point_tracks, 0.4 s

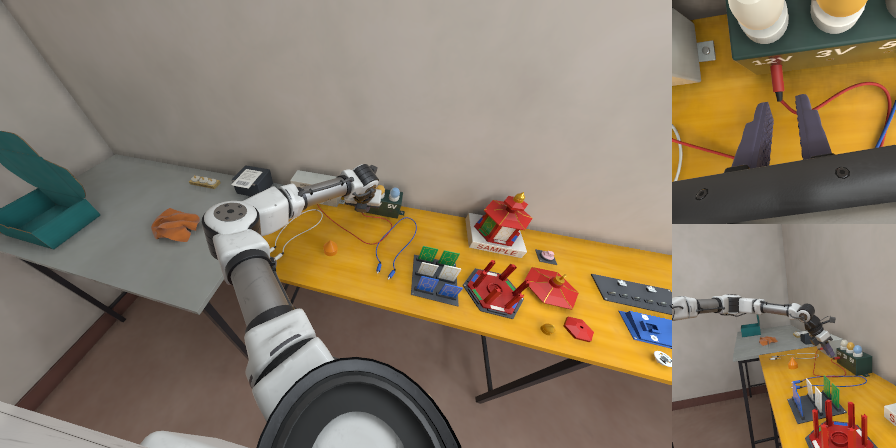R 95 -59 866, 9 27 96, 98 12 -13, 22. Camera 657, 0 -69 -72
0: (361.9, 193.6, 0.751)
1: (355.6, 206.0, 0.869)
2: (367.4, 207.3, 0.863)

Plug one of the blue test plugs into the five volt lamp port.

0: (376.0, 197.4, 0.720)
1: (360.0, 213.2, 0.828)
2: (371.3, 210.4, 0.837)
